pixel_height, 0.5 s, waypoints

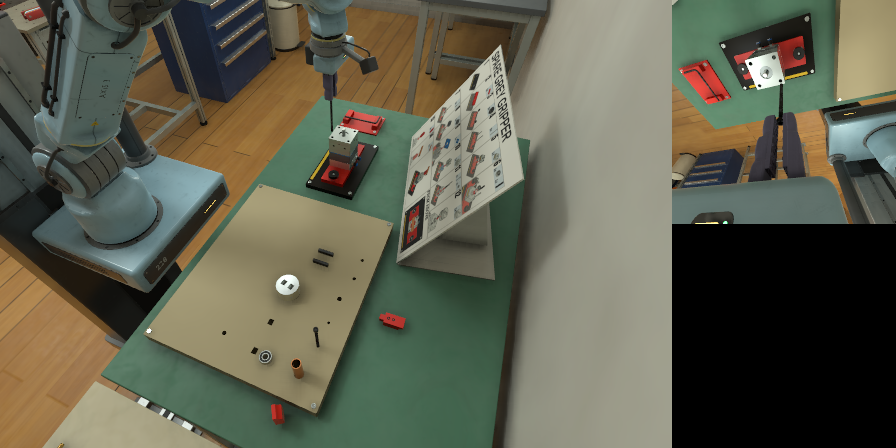R -19 406 687, 0 100 0, -41 0 -91, 7. Base. Camera 602, -1 77 64, 100 2 0

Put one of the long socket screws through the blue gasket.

R329094187500498501493 B500500500
